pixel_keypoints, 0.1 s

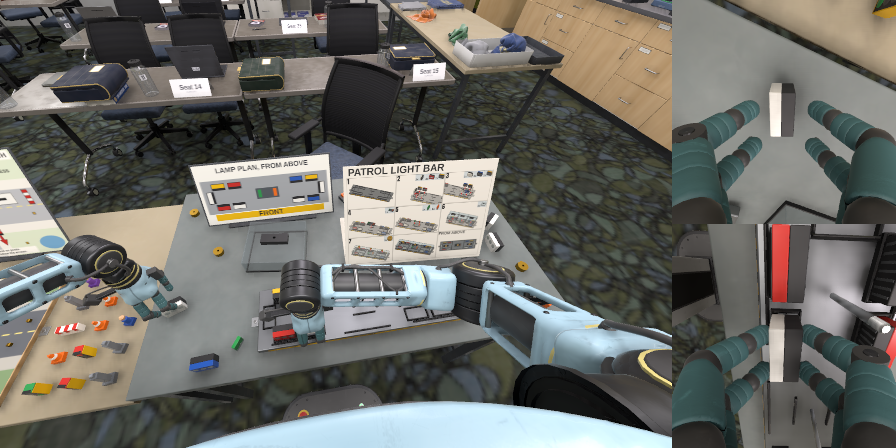R -59 237 585, 0 61 79, -20 -78 60, 20, tips 19 -17 130, 19 20 131, -19 18 131, -19 -18 131. L -438 192 628, 0 61 80, -52 -68 52, 39, tips 19 27 131, 19 -28 131, -19 -28 131, -19 28 131. Base. Camera 1534, 0 -61 -79

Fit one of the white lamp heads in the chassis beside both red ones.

R470622501475656509474640493t500512495i500479492m500481492r500519492 L297582500325596503330628497i500501500m500500500r500500500 B500500500
